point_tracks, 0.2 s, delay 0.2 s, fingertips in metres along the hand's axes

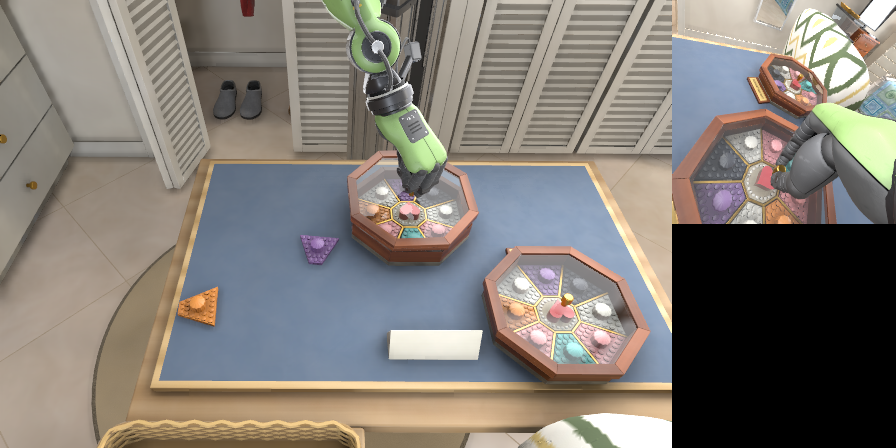R 122 -58 732, -2 61 79, 63 62 -46, 1, tips 15 34 124, 17 56 126, 7 45 63, -10 43 56. Base. Camera 604, 1 -66 -75
0: (426.3, 126.5, 0.637)
1: (407.9, 182.1, 0.737)
2: (417.5, 190.0, 0.727)
3 thumb: (0.015, 0.034, 0.124)
4 index: (0.017, 0.056, 0.126)
5 middle: (0.007, 0.045, 0.063)
6 ring: (-0.010, 0.043, 0.056)
base: (0.000, 0.000, 0.000)

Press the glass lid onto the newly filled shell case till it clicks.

0: (426.1, 127.2, 0.637)
1: (407.9, 183.0, 0.737)
2: (416.9, 190.5, 0.727)
3 thumb: (0.017, 0.050, 0.119)
4 index: (0.019, 0.040, 0.119)
